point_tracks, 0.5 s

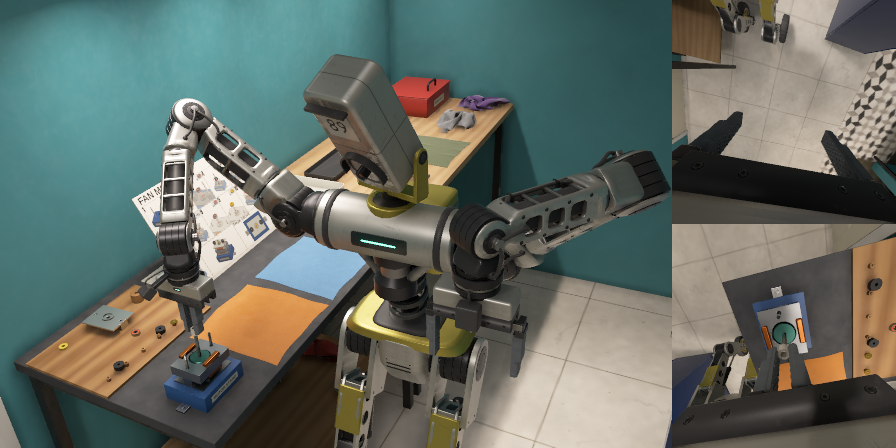R -294 212 1354, 7 88 47, -88 -17 44, 15. L 201 193 956, 7 88 47, 88 17 -44, 110. Base. Camera 970, -7 -88 -47
0: (182.7, 276.6, 1.297)
1: (199.5, 327.3, 1.346)
2: (186.4, 323.3, 1.361)
10: (475.7, 286.3, 0.899)
11: (517.4, 366.7, 0.928)
12: (430.7, 343.6, 0.985)
base: (0.000, 0.000, 0.000)

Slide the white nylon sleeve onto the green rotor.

0: (182.7, 278.5, 1.299)
1: (198.5, 328.8, 1.349)
2: (187.2, 325.3, 1.362)
10: (475.8, 286.3, 0.900)
11: (517.5, 366.6, 0.928)
12: (430.7, 343.5, 0.985)
